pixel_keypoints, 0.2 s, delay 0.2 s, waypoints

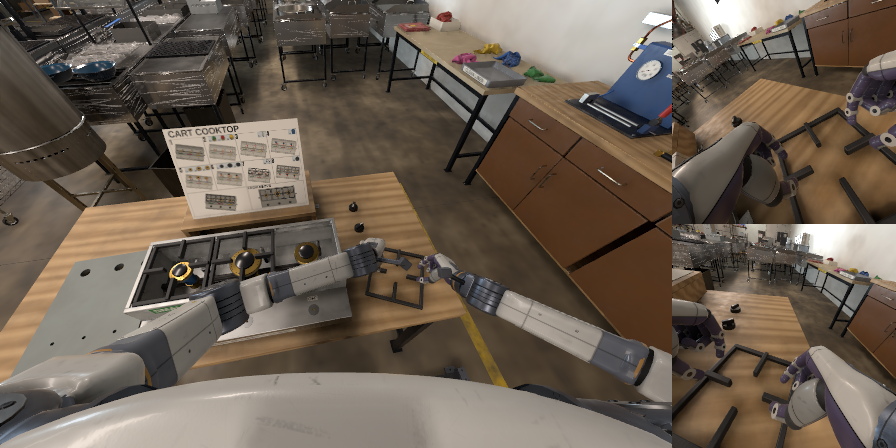R 273 156 720, -44 43 79, 26 -78 57, 17, tips 16 24 125, 15 69 125, 6 43 74, -10 40 66, -21 39 60. L 143 126 741, 22 62 76, -26 78 -57, 17, tips 15 -24 124, 15 -70 125, 6 -43 74, -10 -40 66, -21 -39 59. Base. Head 0 52. Camera 1524, 0 -62 -79

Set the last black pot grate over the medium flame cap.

R608563558579584553579574543t499510500i500492500m500500500r500500500l500500500 L537535558539570552541559544t500493500i500507500m500500500r500500499l501500500 B500500500
